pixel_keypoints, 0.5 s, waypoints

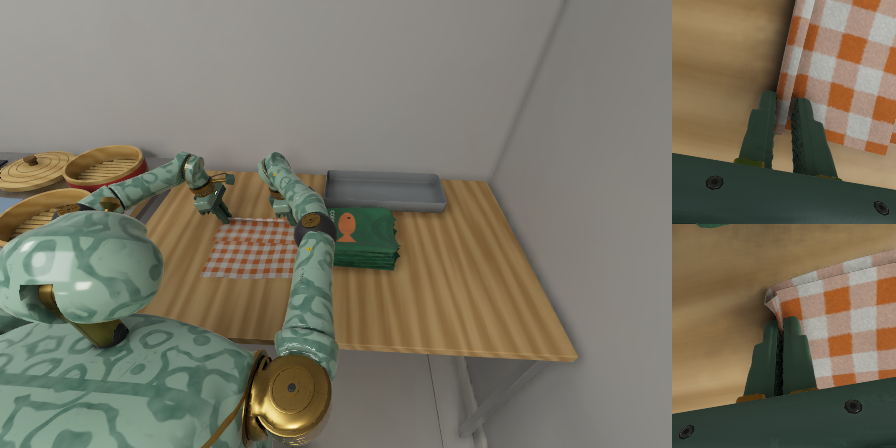R -138 -9 1009, 15 68 72, -6 73 -68, 2. L -357 -20 1018, 26 66 70, -7 74 -67, 14. Base. Camera 700, 1 -74 -68

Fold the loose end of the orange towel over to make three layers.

R448447507459477520456495503 L371443507390490507394472516 B500500500
